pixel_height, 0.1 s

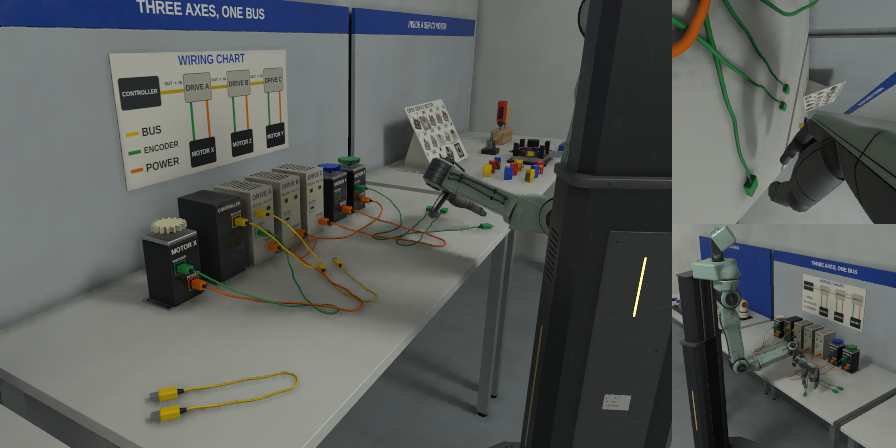R 415 469 1498, 81 56 18, -22 0 98, 18, tips 20 30 149, 20 82 151, 8 52 89, -13 48 80. Base. Camera 521, 0 32 95, 100 0 0

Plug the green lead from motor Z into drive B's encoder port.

R477209051500500500499t500500500i500499499m500500500r500500500 B500500500
